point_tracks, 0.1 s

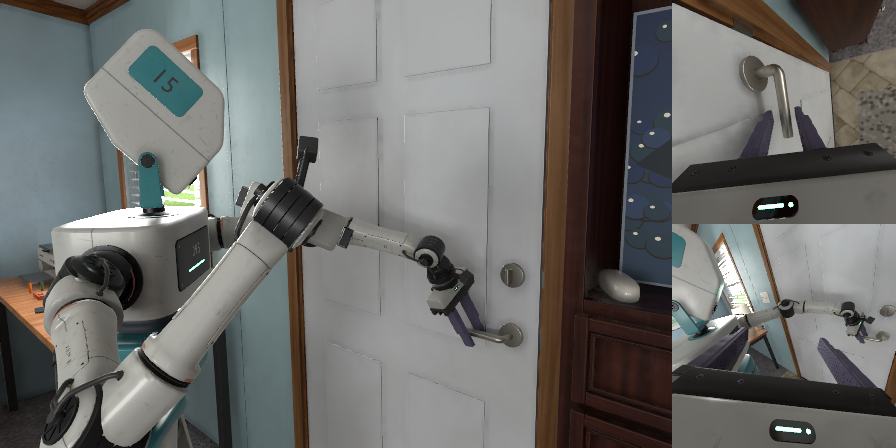R -61 -7 808, -4 2 100, 93 37 3, 128. L 344 277 1265, 48 82 31, -63 57 -52, 40. Camera 1410, -3 -99 -15
0: (293.5, 216.3, 0.688)
1: (253.8, 201.5, 0.806)
2: (339.9, 236.0, 0.810)
10: (453.0, 296.6, 1.228)
11: (466.6, 342.0, 1.249)
12: (478.3, 325.6, 1.281)

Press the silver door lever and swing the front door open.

10: (452.9, 296.5, 1.228)
11: (470.6, 336.3, 1.260)
12: (474.5, 330.9, 1.270)
